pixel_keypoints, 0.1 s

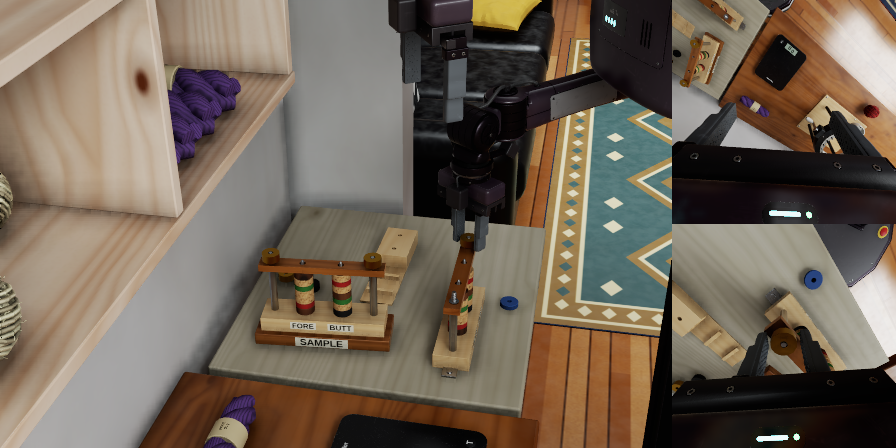R 229 25 1680, 4 86 50, 67 35 -66, 37. L 107 -150 1096, 4 86 50, 30 47 -83, 110. Base. Camera 1014, -4 -86 -50

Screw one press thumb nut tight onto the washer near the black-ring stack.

R633428500615516495647524505 L595146500 B500500500
